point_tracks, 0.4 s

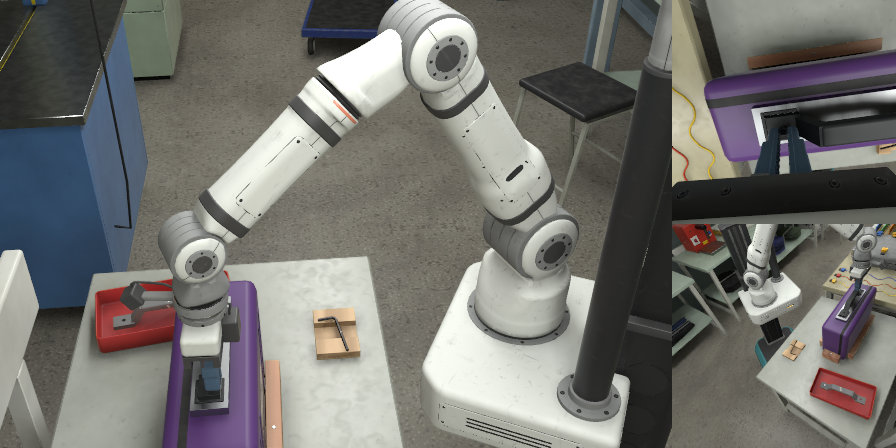R -168 209 1113, 2 81 59, -4 -59 81, 9. Base. Camera 1793, -2 -81 -59
0: (201.5, 310.2, 1.043)
1: (210.9, 383.8, 1.102)
2: (212.7, 368.2, 1.125)
base: (0.000, 0.000, 0.000)

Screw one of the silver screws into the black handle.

0: (200.0, 312.7, 1.040)
1: (205.1, 383.1, 1.103)
2: (215.0, 374.1, 1.116)
base: (0.000, 0.000, -0.001)
